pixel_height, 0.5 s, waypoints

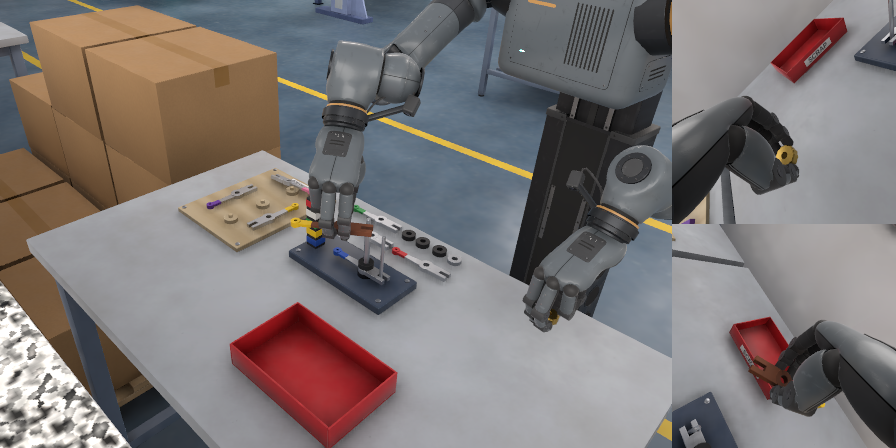R 18 448 689, 0 100 0, -27 0 -96, 18, tips 16 30 123, 25 64 124, 6 64 124, -13 42 57. L 313 540 608, -1 100 -1, 81 2 58, 21, tips 16 -27 123, 25 -65 124, 6 -64 125, -14 -42 56. Base. Camera 619, 1 55 84, 100 -2 0

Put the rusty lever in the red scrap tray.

R339227168500500500485t502515495i499491497m500493497r500499501 L546315076501500499485t502484495i500508498m499507497r500500500 B604504548
